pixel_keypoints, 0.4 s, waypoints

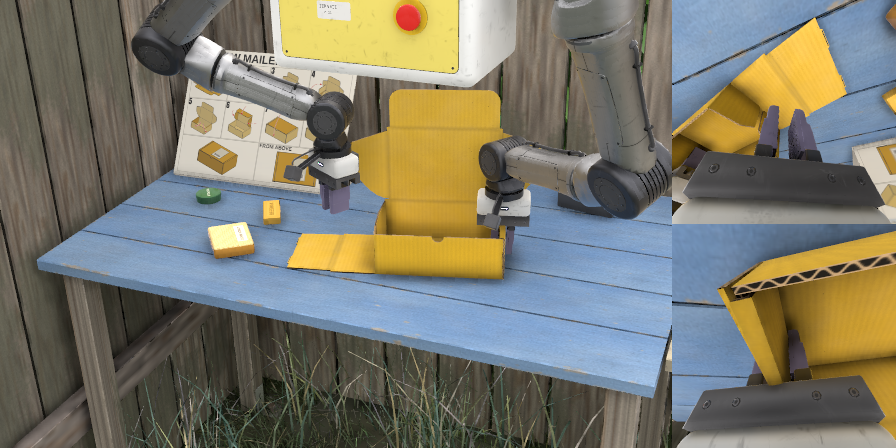R 312 37 1810, 4 89 45, -98 -4 17, 14. L -1 -39 1810, 5 90 44, -56 -34 76, 16. Base. Camera 871, -5 -90 -44

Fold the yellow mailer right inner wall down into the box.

R665452503672540502655538502 L456411522456495516466497528 B500500500
